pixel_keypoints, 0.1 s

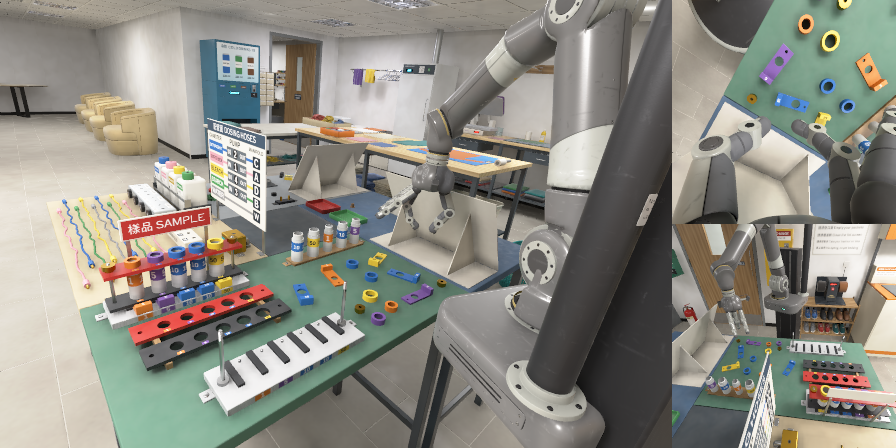R 250 -1 1002, -10 92 37, -96 -19 21, 27, tips 0 -30 176, 30 125 157, 0 20 177, -30 125 157. Base. Camera 1347, 8 -93 -37

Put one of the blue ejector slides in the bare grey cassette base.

R594451510592513511579508511t500506499i500498501m500494499r500498501 B500500500
